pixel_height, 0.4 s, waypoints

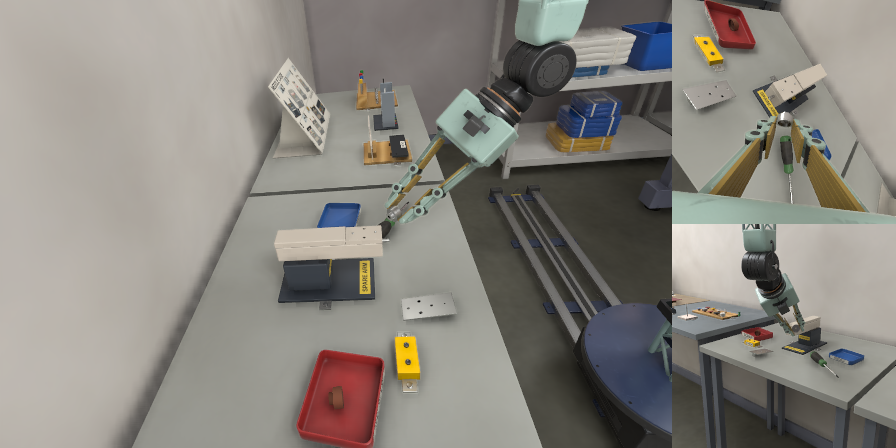R 91 432 640, -69 72 -8, -57 -47 68, 30. Camera 570, -7 58 81, 99 11 0

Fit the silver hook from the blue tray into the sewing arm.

R412210154464550500496
